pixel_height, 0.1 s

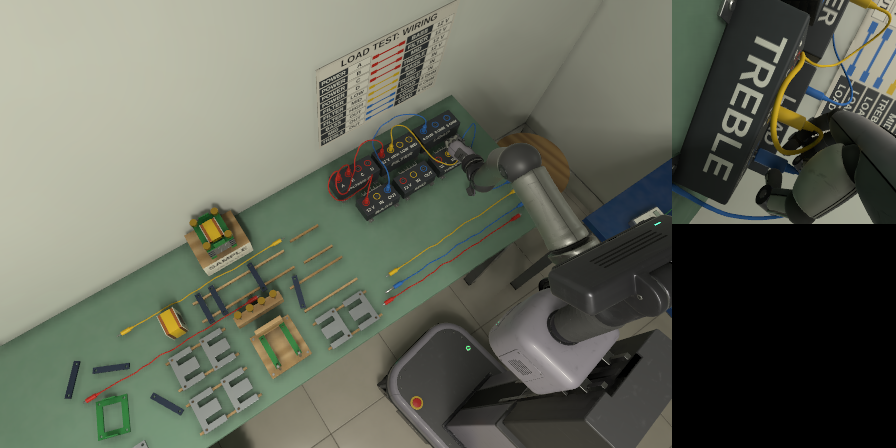R 409 1266 834, 36 46 81, -89 -11 45, 9, tips 15 24 90, 14 56 91, 5 37 64, -8 34 56. Base. Camera 1329, 1 92 40, 100 -1 0

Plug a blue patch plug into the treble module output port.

R459141064500500499499t499501499i500498500m500500501r500500500
